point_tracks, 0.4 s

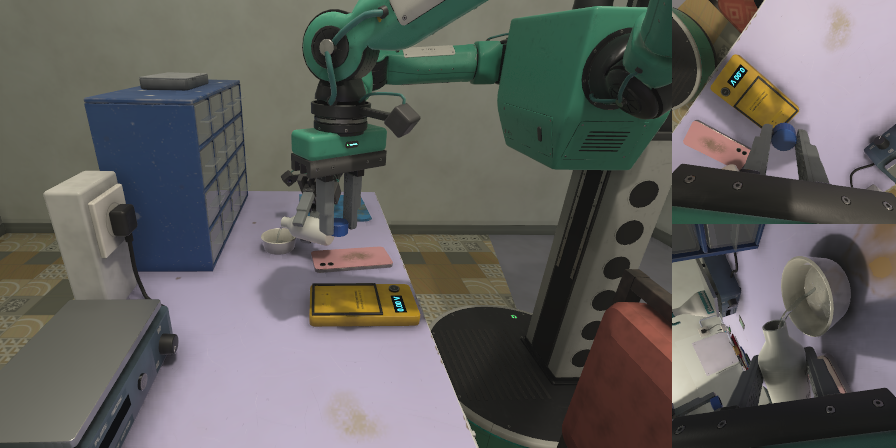R -63 9 748, -26 79 -55, 20 60 77, 45. L 3 -3 512, -2 91 41, -83 21 -51, 27. Camera 375, 3 -91 -41
0: (320.0, 182.0, 0.814)
1: (297.9, 217.5, 0.723)
2: (306.7, 237.6, 0.773)
10: (339.5, 128.3, 0.463)
11: (322.5, 224.4, 0.500)
12: (351.7, 216.9, 0.524)

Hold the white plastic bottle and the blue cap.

0: (318.2, 181.3, 0.815)
1: (297.6, 218.1, 0.727)
2: (306.2, 235.3, 0.768)
10: (339.5, 128.2, 0.463)
11: (325.6, 223.5, 0.503)
12: (348.9, 217.6, 0.522)
